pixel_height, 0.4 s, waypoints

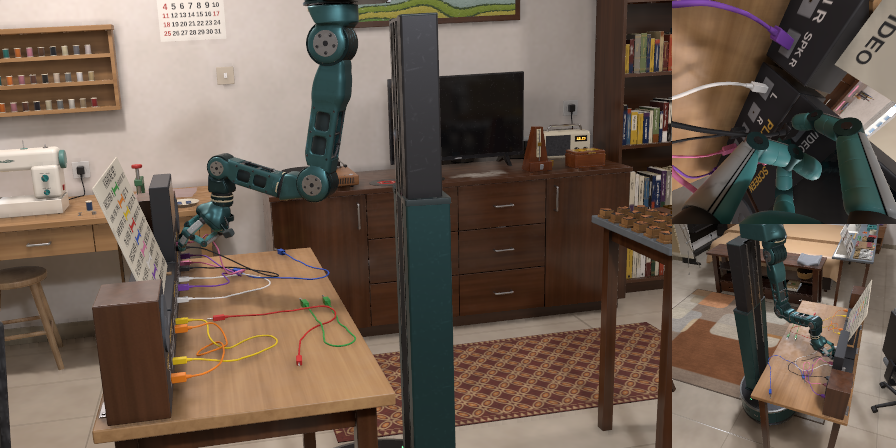R -427 510 1960, -71 70 -10, -69 -71 -12, 31, tips 0 30 106, 17 10 147, -19 11 150. Base. Camera 628, -1 23 97, 100 5 0

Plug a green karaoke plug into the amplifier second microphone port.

R185247119500500500509t500500500i506504503m496503502 B500500500
